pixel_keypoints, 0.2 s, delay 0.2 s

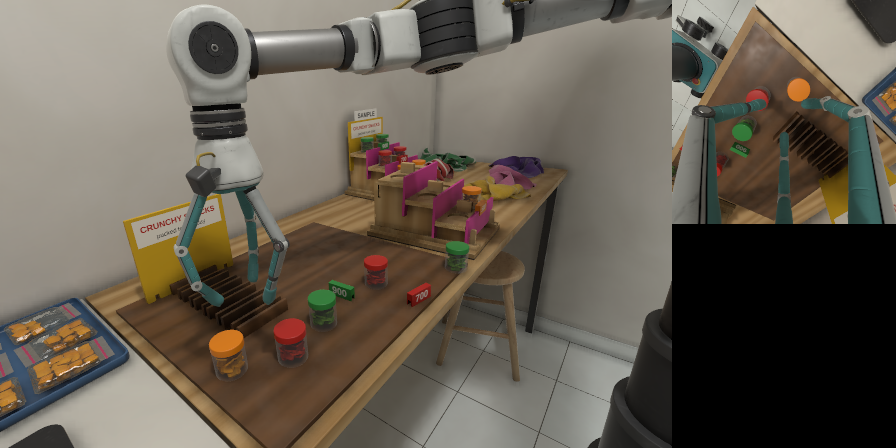R -122 88 481, 5 93 36, -86 -14 49, 62, tips 0 -38 199, 32 18 199, -32 19 199. Base. Camera 370, -6 -93 -36

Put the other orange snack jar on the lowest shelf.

R386480475426619477379596483t500500500i500500500m500500500 B505538500
